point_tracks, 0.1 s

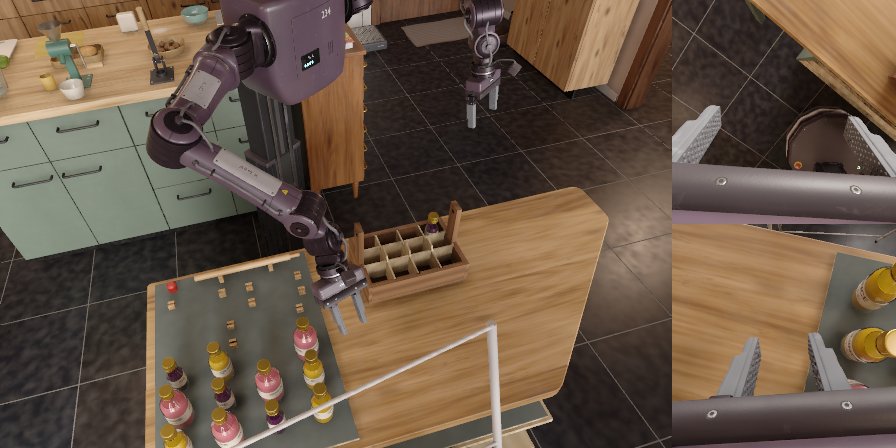R 36 218 1060, 31 90 31, -83 41 -37, 42. L 423 -318 1391, 17 77 62, -66 55 -50, 110. Base. Camera 1070, -5 -70 -71
0: (334.7, 274.6, 1.023)
1: (362.8, 315.1, 1.071)
2: (339.7, 328.7, 1.049)
10: (482.2, 73.2, 1.317)
11: (469.7, 123.2, 1.359)
12: (492.8, 103.4, 1.424)
base: (0.000, 0.000, 0.000)

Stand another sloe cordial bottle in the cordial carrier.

0: (320.4, 290.3, 0.996)
1: (347.7, 333.5, 1.042)
2: (322.2, 345.5, 1.023)
10: (482.2, 73.2, 1.317)
11: (469.8, 123.1, 1.358)
12: (492.8, 103.4, 1.424)
